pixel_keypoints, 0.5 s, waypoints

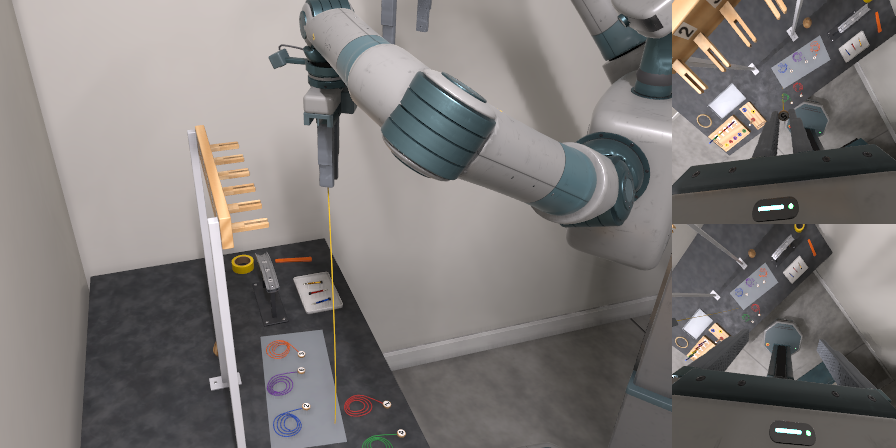R 141 -384 1278, 1 85 53, 56 -44 70, 128. L -12 -83 1089, 0 85 53, 23 -52 82, 19. Camera 1177, 0 -85 -53

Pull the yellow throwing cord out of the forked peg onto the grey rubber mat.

R572130501550228501586202501 L492330497496422494491435500
